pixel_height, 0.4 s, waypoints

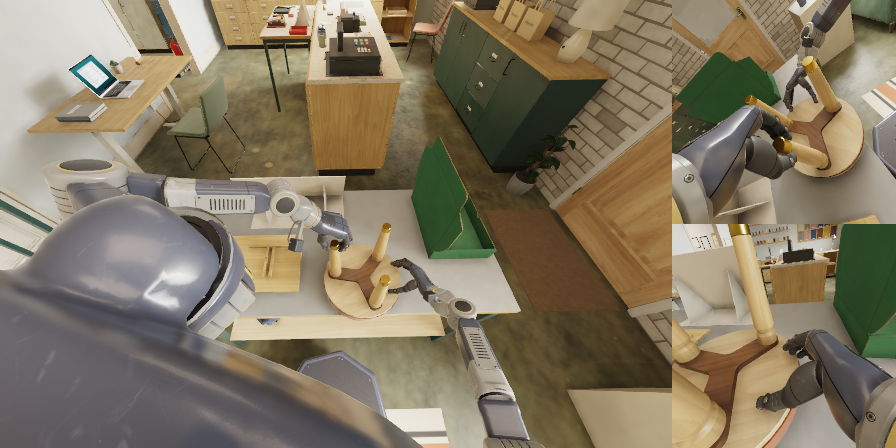R 200 757 304, -68 70 21, 16 -14 98, 86, tips 26 -3 125, 21 98 126, 5 98 125, -13 99 122, -28 99 105. L -9 573 325, -1 100 0, -100 -1 -8, 19, tips 18 -30 124, 23 -63 125, 5 -64 125, -9 -40 58, -21 -40 52. Base. Head 32 54. Camera 829, -1 82 58, 100 1 0

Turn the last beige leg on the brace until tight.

R392278066501500499501t489499500i500499500m499500500r500499500l500500500 L334245255499580499485t497480493i499509497m501512496r499499499l500499499 B500500500
